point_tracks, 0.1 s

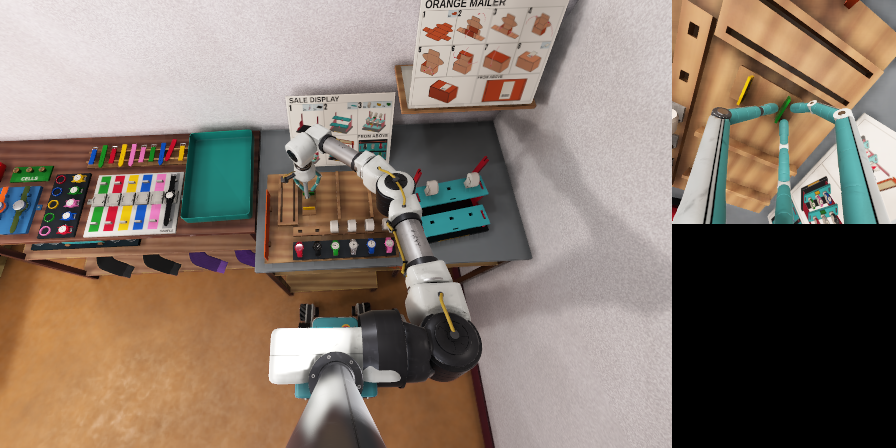R -112 -133 1244, 1 36 93, -4 -93 36, 21, tips 0 -17 200, 15 9 200, -14 8 199. Base. Camera 1157, 0 -36 -93
0: (304.7, 175.4, 1.132)
1: (307.6, 194.9, 1.237)
2: (307.5, 185.9, 1.252)
3: (0.000, -0.017, 0.200)
4: (0.015, 0.009, 0.200)
5: (-0.014, 0.008, 0.199)
base: (0.000, 0.000, 0.000)

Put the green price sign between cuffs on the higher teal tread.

0: (304.8, 176.8, 1.142)
1: (307.8, 195.9, 1.246)
2: (307.6, 186.9, 1.261)
4: (0.016, 0.009, 0.199)
5: (-0.014, 0.009, 0.199)
